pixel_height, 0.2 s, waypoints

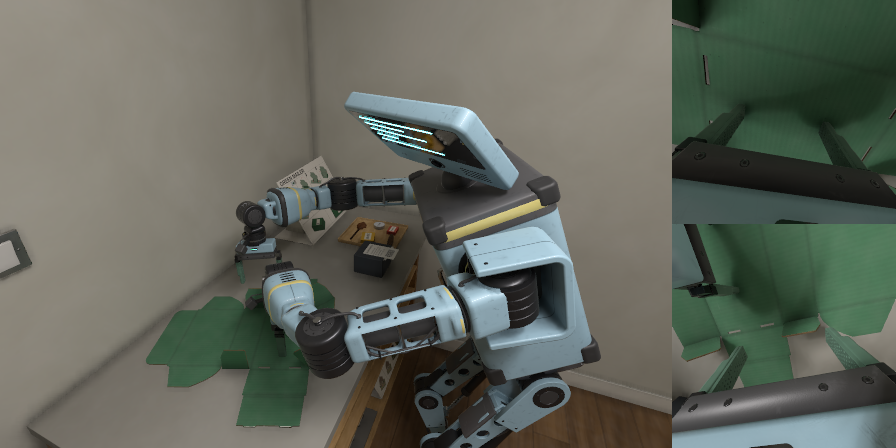R -245 641 935, 7 99 -12, -100 7 2, 110. L -158 739 781, -1 100 0, 6 0 100, 104. Base. Camera 754, -1 44 90, 100 2 0

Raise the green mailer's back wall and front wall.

R260285082500500499500 L286340001499500500501 B500500500
